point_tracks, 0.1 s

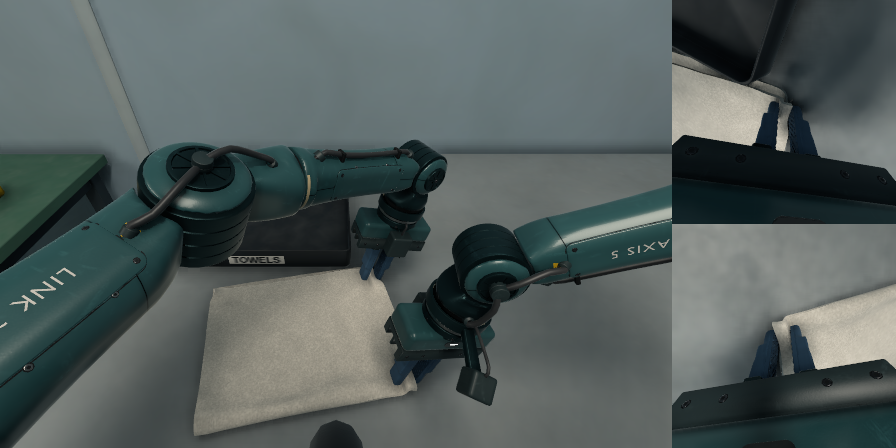R 96 199 442, -26 77 58, -95 -8 -31, 17. L 63 84 580, -25 78 57, 95 7 31, 15. Base. Head 0 40. Camera 1254, 0 -77 -64
0: (446.9, 317.3, 0.373)
1: (418.4, 371.1, 0.448)
2: (393.9, 372.7, 0.437)
10: (394.8, 216.7, 0.512)
11: (379.6, 271.1, 0.586)
12: (361.6, 270.6, 0.575)
base: (0.000, 0.000, 0.000)
head: (0.000, 0.699)

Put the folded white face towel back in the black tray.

0: (445.2, 318.6, 0.375)
1: (415.4, 372.8, 0.449)
2: (393.1, 374.1, 0.438)
10: (393.0, 218.3, 0.515)
11: (377.0, 272.5, 0.588)
12: (360.6, 271.9, 0.578)
